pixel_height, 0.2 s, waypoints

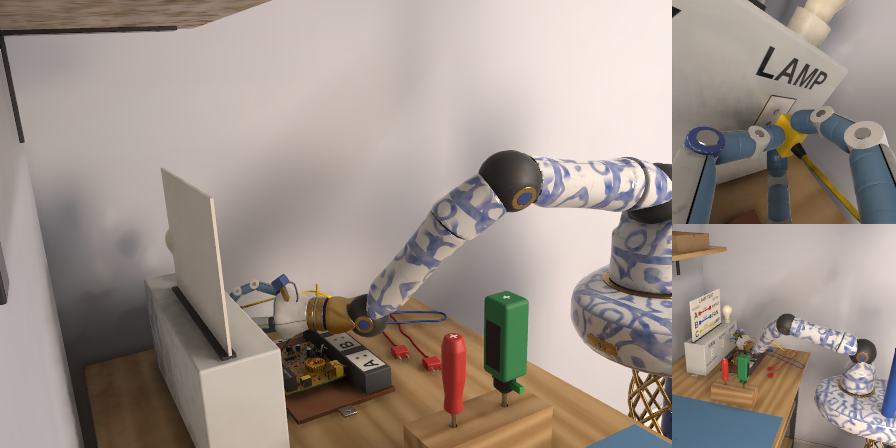R -214 420 984, -97 2 24, 24 0 97, 14, tips 0 -8 140, 19 4 145, -18 3 144. Base. Camera 520, -2 26 97, 100 6 0

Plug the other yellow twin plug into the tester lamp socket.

R228312100500500500486t500501499i468493481m533495481 B500500500
